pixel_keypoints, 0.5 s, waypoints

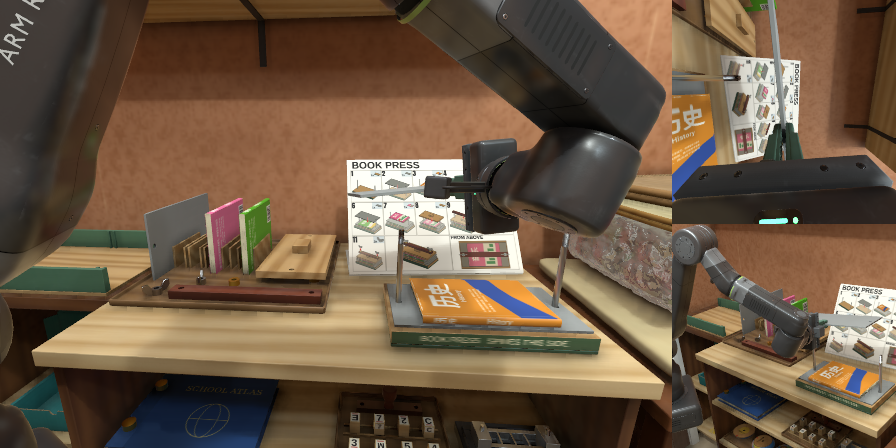R 184 -57 515, -8 -11 99, -9 -99 -12, 4. Base. Camera 1118, 0 -97 -24

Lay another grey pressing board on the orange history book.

R708554441664521452665501448 B500500500
